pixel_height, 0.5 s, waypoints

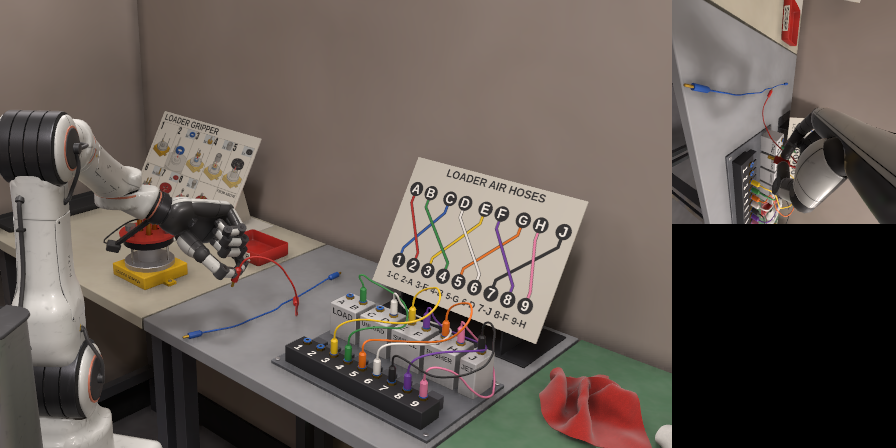R -174 712 1534, 70 58 -40, 41 13 90, 0, tips 25 53 154, 26 79 156, 9 64 89, -14 61 80, -31 59 72. Base. Camera 890, 1 36 93, 100 -2 0

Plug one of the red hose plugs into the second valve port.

R297314126500516474501t504524487i504477486m500500500r500500500l501500500 B500500500
